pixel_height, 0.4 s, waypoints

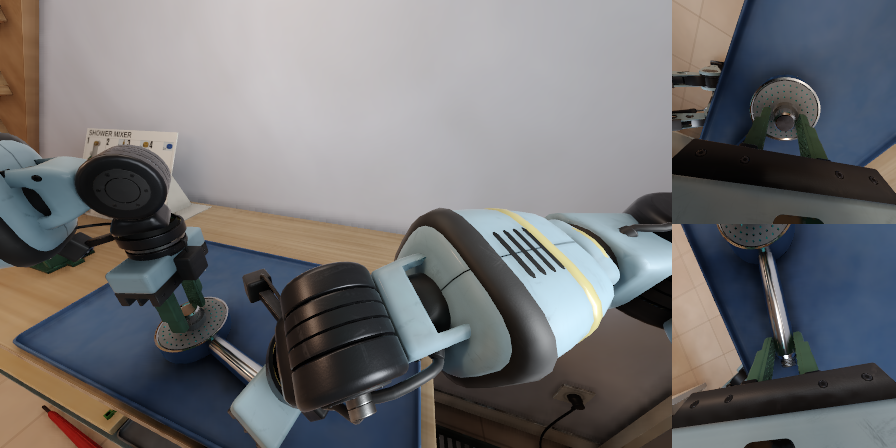R -80 318 151, -39 88 26, 52 -1 85, 27. L -229 285 239, -1 100 -1, 1 1 100, 36. Base. Camera 346, 0 48 88, 100 0 0

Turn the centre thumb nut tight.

R272385029500500500473 L187311062501499500500 B500500500
